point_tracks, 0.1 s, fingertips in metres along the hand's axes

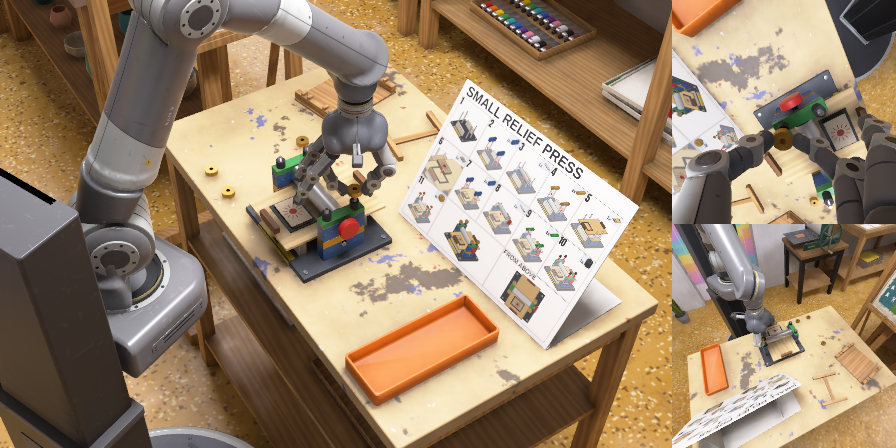R 33 -69 1678, 1 70 71, -100 -1 2, 21, tips 0 -24 175, 30 98 175, 0 20 177, -30 99 175. Base. Camera 1305, 0 -71 -71
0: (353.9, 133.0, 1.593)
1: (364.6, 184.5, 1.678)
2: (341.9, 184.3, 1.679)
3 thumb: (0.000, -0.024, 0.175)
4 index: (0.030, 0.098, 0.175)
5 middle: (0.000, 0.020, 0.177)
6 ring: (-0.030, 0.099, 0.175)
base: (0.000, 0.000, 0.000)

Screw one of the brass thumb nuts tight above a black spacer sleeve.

0: (354.5, 137.0, 1.598)
1: (360.4, 187.8, 1.684)
2: (345.9, 187.6, 1.684)
3 thumb: (0.000, -0.016, 0.173)
5 middle: (0.000, 0.006, 0.173)
base: (0.000, 0.000, -0.001)
